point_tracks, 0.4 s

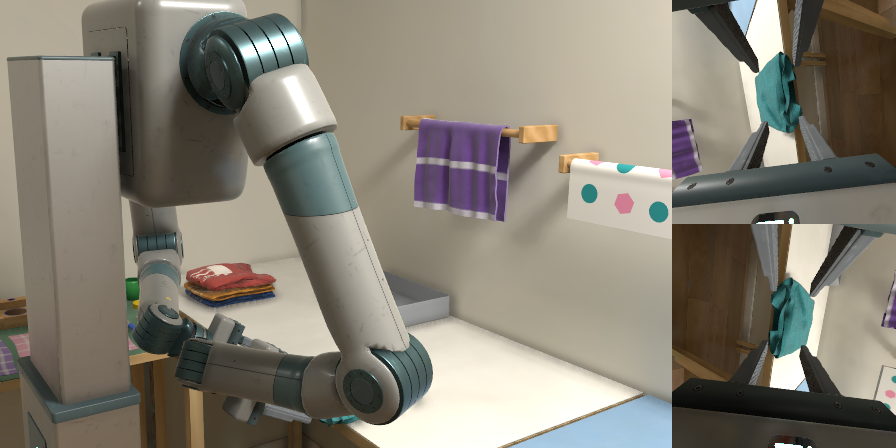R -45 312 1338, 63 37 68, 42 -90 10, 59. L -107 291 1430, 79 42 45, -42 90 -10, 56. Base. Camera 631, 1 -98 -20
0: (262.7, 383.2, 1.256)
1: (300.3, 418.8, 1.334)
2: (319.2, 377.6, 1.342)
10: (224.6, 354.9, 1.376)
11: (270.1, 394.7, 1.426)
12: (287.1, 357.6, 1.434)
base: (0.000, 0.000, 0.000)

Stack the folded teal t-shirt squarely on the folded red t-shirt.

0: (268.5, 395.3, 1.267)
1: (302.5, 436.5, 1.343)
2: (327.1, 382.6, 1.353)
10: (229.4, 367.1, 1.383)
11: (271.5, 413.0, 1.432)
12: (294.6, 362.5, 1.442)
base: (0.000, 0.000, 0.001)
